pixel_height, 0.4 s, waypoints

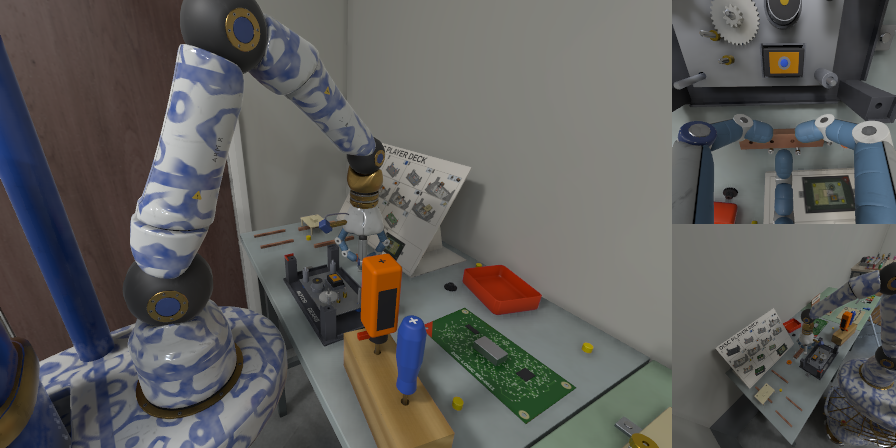R 57 380 637, 0 100 4, 7 -4 100, 25, tips 0 -20 132, 18 10 132, -18 10 132. Base. Camera 437, 0 40 92, 100 0 0

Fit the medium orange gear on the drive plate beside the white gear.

R357246037495557501501t500501500i500500500m501500500 B500500500
